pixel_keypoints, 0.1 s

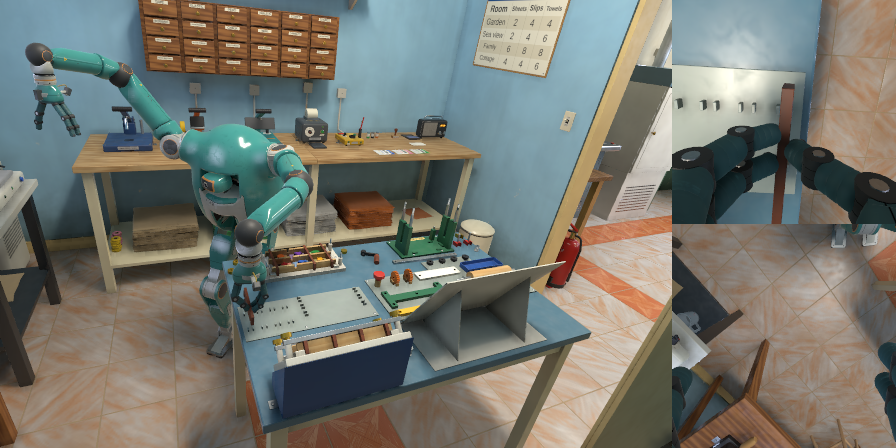R -964 -329 1337, -9 89 45, 97 19 -17, 126, tips 0 -75 146, 12 74 147, -12 74 147. L -243 231 1091, -9 89 44, -92 9 -38, 2, tips 0 9 145, 12 -10 146, -12 -11 146. Base. Camera 805, 9 -89 -45

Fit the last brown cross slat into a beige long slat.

R214303500 L413556490411611492416610489t500480489i500516492m500515493
